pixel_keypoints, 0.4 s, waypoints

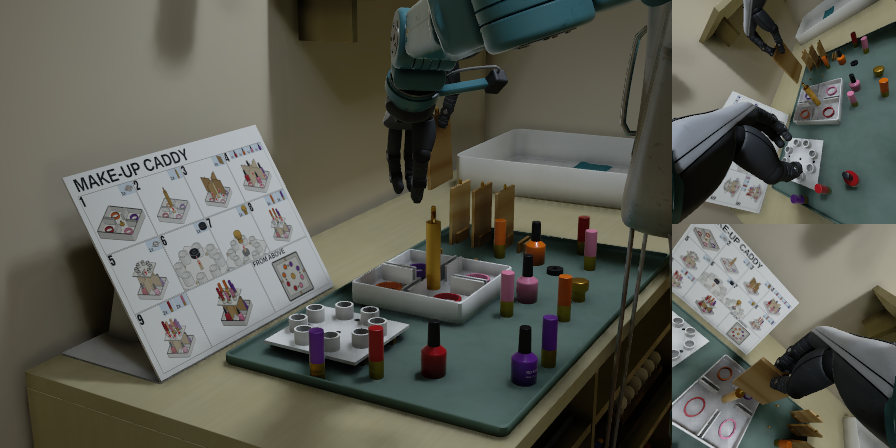R 152 -160 1462, 4 95 31, -84 -14 53, 1, tips 15 36 124, 24 52 126, 7 52 126. L 95 -47 1218, 2 96 29, 21 28 -94, 35, tips 15 -22 124, 24 -72 125, 6 -72 125. Base. Camera 562, -2 -96 -28

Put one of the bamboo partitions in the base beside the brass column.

R576289483582410485572407483t501514496i498492497m499492496 L573302500581452498567436502t500500500i500500500m500500500
